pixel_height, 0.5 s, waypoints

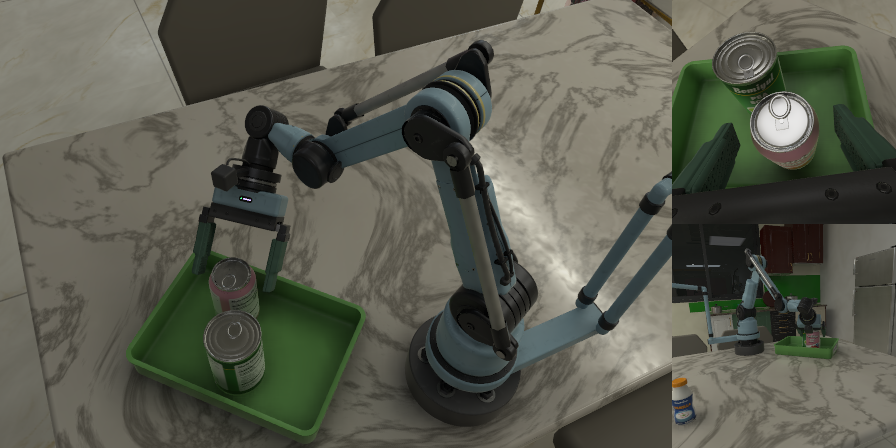R -114 724 471, -19 65 -74, -97 0 26, 94. Camera 829, 3 79 62, 100 -4 0

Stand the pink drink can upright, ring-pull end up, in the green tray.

R235219195500500501500
